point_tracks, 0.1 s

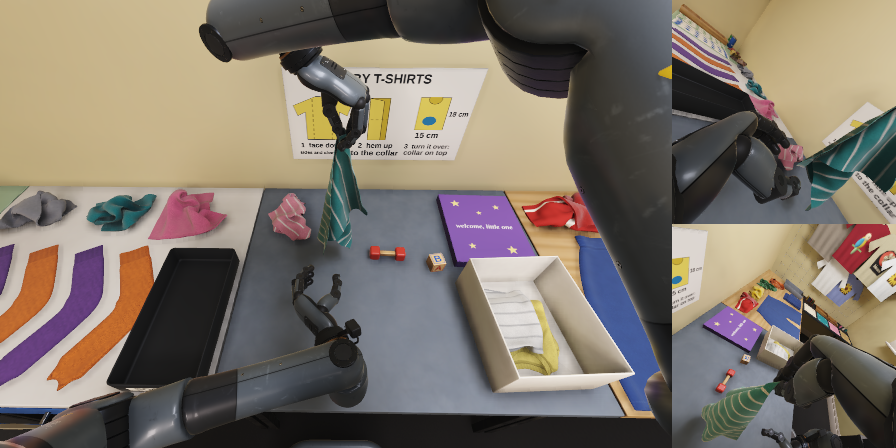R 14 -158 514, 0 66 75, 98 13 -12, 0, tips 17 43 123, 24 53 126, 6 49 125, -13 48 121. L -30 118 652, 27 -58 77, 96 20 -19, 44, tips 17 -18 123, 26 -77 124, 6 -78 124, -15 -79 121. Base. Head 0 49. Camera 738, 0 -66 -75
0: (344.3, 61.5, 0.424)
1: (337.4, 133.7, 0.516)
2: (348.5, 134.8, 0.513)
3: (0.017, 0.043, 0.123)
4: (0.024, 0.053, 0.126)
5: (0.006, 0.049, 0.125)
6: (-0.013, 0.048, 0.121)
10: (302.8, 320.1, 0.560)
11: (335.3, 278.7, 0.646)
12: (308.5, 272.2, 0.658)
13: (0.017, -0.018, 0.123)
14: (0.026, -0.077, 0.124)
15: (0.006, -0.078, 0.124)
16: (-0.015, -0.079, 0.121)
base: (0.000, 0.000, 0.000)
head: (0.002, 0.850)

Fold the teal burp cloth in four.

0: (344.3, 61.6, 0.424)
1: (337.3, 133.8, 0.516)
2: (348.4, 134.8, 0.513)
3: (0.022, 0.074, 0.107)
4: (0.022, 0.028, 0.114)
5: (0.006, 0.038, 0.119)
10: (312.3, 312.6, 0.569)
11: (338.8, 270.7, 0.659)
12: (311.1, 266.5, 0.667)
13: (0.017, -0.017, 0.123)
14: (0.026, -0.078, 0.125)
15: (0.006, -0.079, 0.124)
16: (-0.015, -0.078, 0.121)
head: (0.000, 0.850)
